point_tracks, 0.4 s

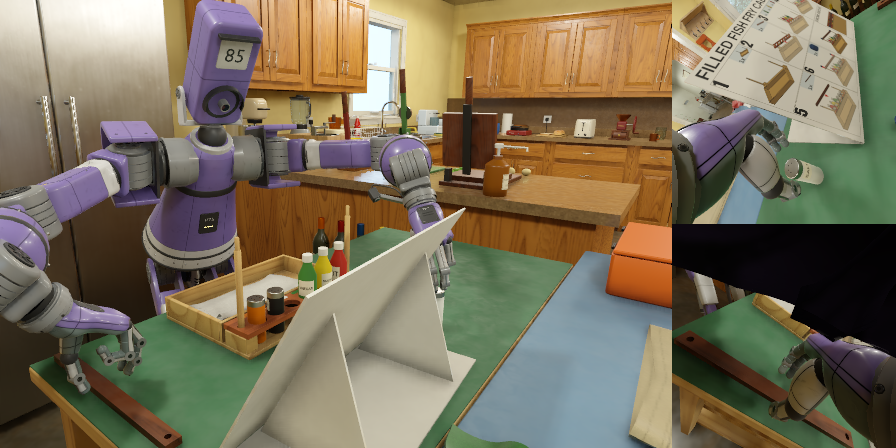R -341 222 656, 1 96 28, 62 -23 75, 45, tips 15 17 125, 23 76 125, 6 77 126, -10 40 66. L 185 101 847, 20 94 28, -12 -26 96, 54, tips 15 -12 124, 24 -81 126, 7 -82 125, -10 -41 66. Base. Camera 424, 1 -97 -26
0: (90.7, 298.8, 0.622)
1: (81.2, 383.8, 0.631)
2: (125.5, 362.7, 0.680)
3: (0.015, 0.017, 0.125)
4: (0.023, 0.076, 0.125)
5: (0.006, 0.077, 0.126)
6: (-0.010, 0.040, 0.066)
10: (422.4, 216.9, 0.813)
11: (425.5, 269.1, 0.882)
12: (438.2, 283.8, 0.811)
13: (0.015, -0.012, 0.124)
14: (0.024, -0.081, 0.126)
15: (0.007, -0.082, 0.125)
16: (-0.010, -0.041, 0.066)
base: (0.000, 0.000, 0.000)

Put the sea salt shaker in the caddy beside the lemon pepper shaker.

0: (93.9, 304.5, 0.626)
1: (82.8, 389.3, 0.633)
2: (127.2, 368.3, 0.682)
4: (0.023, 0.075, 0.125)
10: (423.9, 222.2, 0.817)
11: (426.7, 274.1, 0.885)
12: (439.4, 288.9, 0.814)
13: (0.015, -0.012, 0.125)
15: (0.007, -0.081, 0.125)
